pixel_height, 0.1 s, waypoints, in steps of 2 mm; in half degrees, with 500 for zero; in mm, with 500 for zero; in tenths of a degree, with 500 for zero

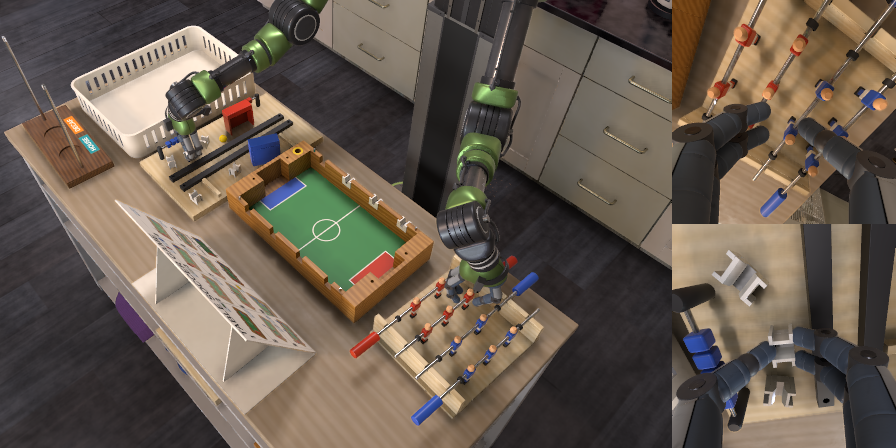R -398 1146 1164, 2 100 -2, 63 -3 -78, 13, tips 0 -15 145, 12 14 146, -12 15 146. L 285 1035 628, -6 100 8, 92 9 -37, 23, tips 0 21 145, 12 -20 147, -12 -20 147. Base. Camera 2056, 1 78 62, 100 -1 0

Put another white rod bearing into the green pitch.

R187143471500501499487t500514494i500488495m500489496 L467296510500499500501t500500501i500500500m500500500 B500500500
